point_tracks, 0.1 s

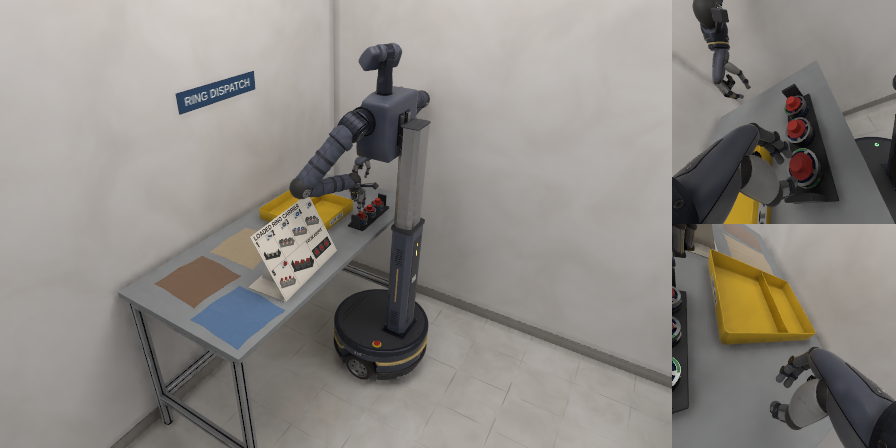R 143 -267 2619, 0 86 52, -98 9 -16, 26, tips 15 26 125, 24 67 126, 7 67 125, -10 40 66, -21 39 59. L 121 -84 2358, 1 86 51, -25 50 -83, 26, tips 15 -26 124, 24 -67 125, 6 -67 125, -10 -40 66, -22 -39 59. Base. Camera 1246, 0 -86 -51
0: (361.5, 154.7, 2.557)
1: (364.9, 174.5, 2.622)
2: (356.7, 175.2, 2.615)
3: (0.015, 0.026, 0.125)
4: (0.024, 0.067, 0.126)
5: (0.007, 0.067, 0.125)
6: (-0.010, 0.040, 0.066)
7: (-0.021, 0.039, 0.059)
10: (359.8, 184.5, 2.296)
11: (358.4, 208.3, 2.339)
12: (360.2, 204.0, 2.377)
13: (0.015, -0.026, 0.124)
14: (0.024, -0.067, 0.125)
15: (0.006, -0.067, 0.125)
16: (-0.010, -0.040, 0.066)
17: (-0.022, -0.039, 0.059)
base: (0.000, 0.000, 0.000)

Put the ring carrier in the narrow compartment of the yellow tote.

0: (364.3, 156.3, 2.540)
1: (367.6, 175.9, 2.608)
2: (359.8, 177.2, 2.596)
3: (0.015, 0.026, 0.124)
5: (0.007, 0.068, 0.125)
6: (-0.010, 0.040, 0.067)
10: (358.8, 185.1, 2.290)
11: (357.0, 208.9, 2.333)
12: (359.6, 204.7, 2.371)
14: (0.023, -0.067, 0.125)
17: (-0.021, -0.039, 0.059)
base: (0.000, 0.000, -0.001)
